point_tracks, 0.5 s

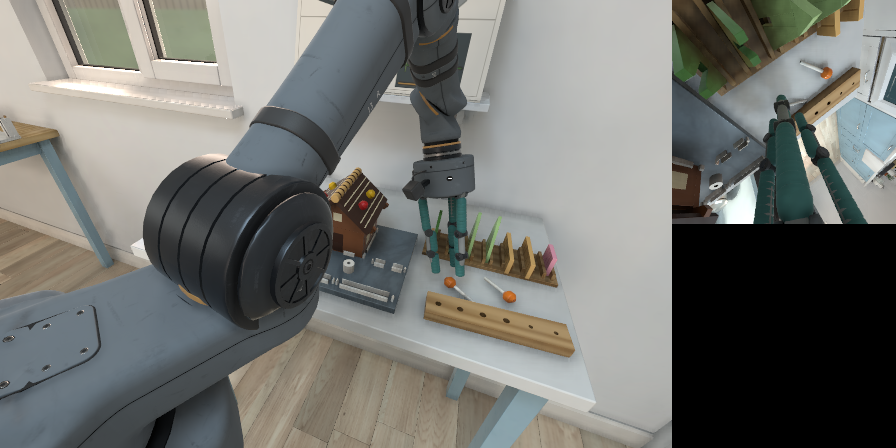R 214 76 574, 15 96 23, 98 -11 -17, 36. Base. Camera 1248, 1 -83 -56
0: (444.3, 201.2, 0.547)
1: (433.4, 264.8, 0.579)
2: (464.1, 262.2, 0.569)
base: (0.000, 0.000, 0.000)

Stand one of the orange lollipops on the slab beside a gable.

0: (444.3, 212.0, 0.552)
1: (433.5, 274.4, 0.584)
2: (463.9, 272.0, 0.574)
